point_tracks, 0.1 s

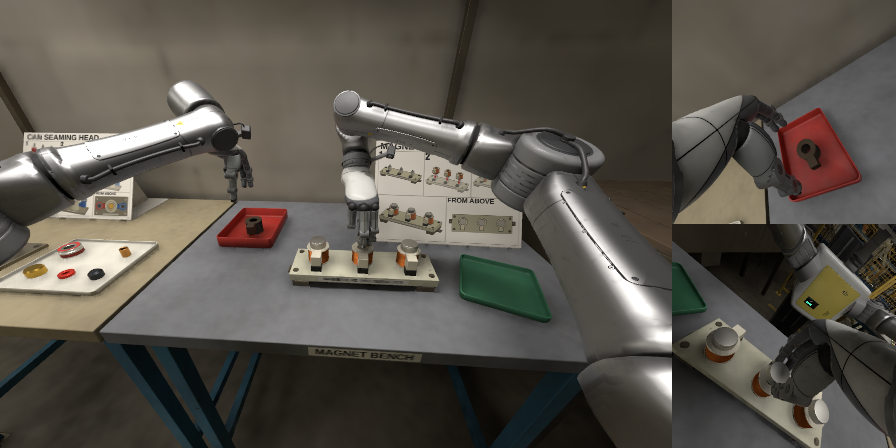R 63 25 532, 0 88 48, 4 48 -88, 29, tips 14 25 134, 26 71 136, 7 69 135, -11 47 60. L -258 -95 645, 0 87 49, 6 48 -87, 89, tips 10 2 134, 26 -104 135, 7 -104 135, -11 -44 71. Camera 389, 0 -87 -48
0: (366.6, 182.9, 0.475)
1: (361.5, 228.5, 0.554)
2: (364.7, 239.7, 0.511)
3: (0.014, 0.025, 0.134)
4: (0.026, 0.071, 0.136)
5: (0.007, 0.069, 0.135)
6: (-0.011, 0.047, 0.060)
10: (231.4, 142.7, 0.587)
11: (234.6, 195.9, 0.598)
12: (246.1, 181.6, 0.693)
13: (0.010, 0.002, 0.134)
14: (0.026, -0.104, 0.135)
15: (0.007, -0.104, 0.135)
16: (-0.011, -0.044, 0.071)

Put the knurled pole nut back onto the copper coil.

0: (365.7, 184.1, 0.474)
1: (361.1, 231.1, 0.547)
2: (363.3, 239.1, 0.517)
3: (0.015, 0.052, 0.126)
4: (0.024, 0.055, 0.130)
5: (0.006, 0.057, 0.131)
10: (231.5, 142.6, 0.587)
11: (234.6, 196.0, 0.597)
12: (246.1, 181.6, 0.693)
13: (0.010, 0.001, 0.134)
